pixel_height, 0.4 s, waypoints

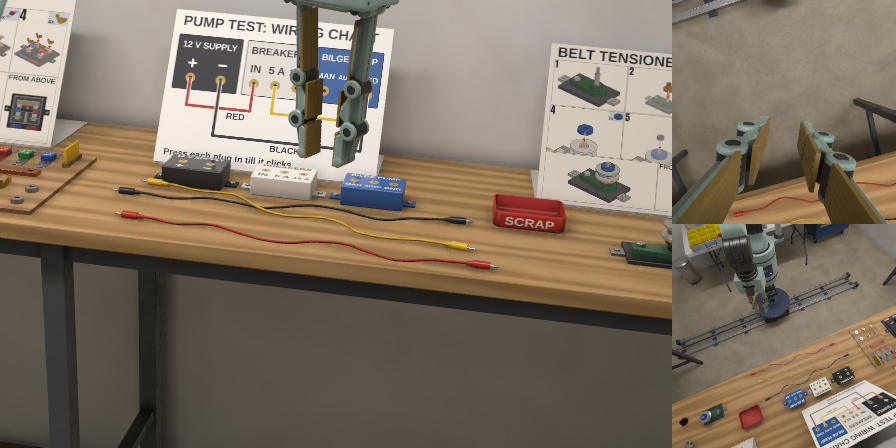R 12 328 1084, 0 100 2, -84 -1 54, 36. Camera 586, 3 37 93, 100 -7 0

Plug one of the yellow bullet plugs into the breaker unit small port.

R266123236504526503501
